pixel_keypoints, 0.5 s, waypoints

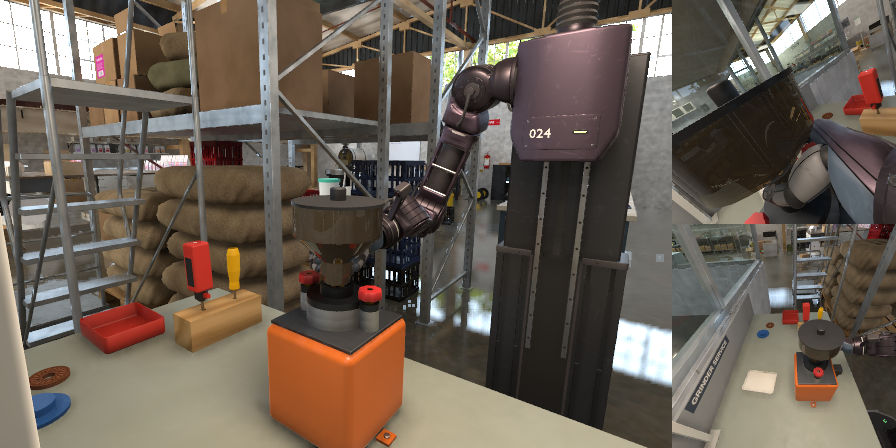R 3 60 547, -20 51 -84, -98 -4 21, 45, tips 12 12 105, 20 69 105, 5 69 105, -9 36 47, -19 35 43. Base. Camera 409, 0 -98 -18

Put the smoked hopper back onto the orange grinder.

R515499498518560500486557494t503531492i499487498m500482495r500500500l500500500 B500500500
